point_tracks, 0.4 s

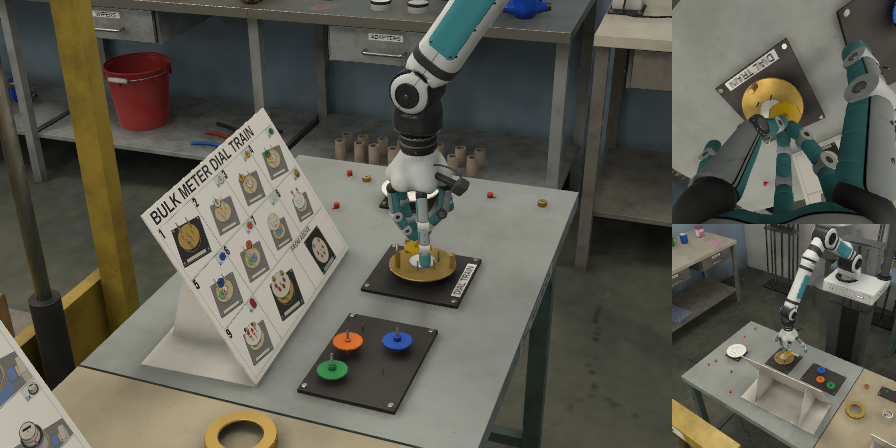R 138 11 1546, 5 87 48, -95 -10 28, 0, tips 0 -6 147, 94 -31 142, 5 7 147, -6 8 147, -94 -31 143. Base. Camera 852, -4 -88 -47
0: (417.5, 164.4, 1.488)
1: (424.1, 230.4, 1.543)
2: (412.2, 229.2, 1.549)
3: (0.000, -0.006, 0.147)
4: (0.094, -0.031, 0.142)
5: (0.005, 0.007, 0.147)
6: (-0.006, 0.008, 0.147)
7: (-0.094, -0.031, 0.143)
base: (0.000, 0.000, 0.000)

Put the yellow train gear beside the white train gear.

0: (415.5, 170.0, 1.488)
1: (423.8, 234.8, 1.546)
2: (412.0, 233.7, 1.552)
3: (0.000, -0.001, 0.144)
4: (0.094, -0.031, 0.143)
5: (0.001, 0.002, 0.143)
6: (-0.002, 0.003, 0.143)
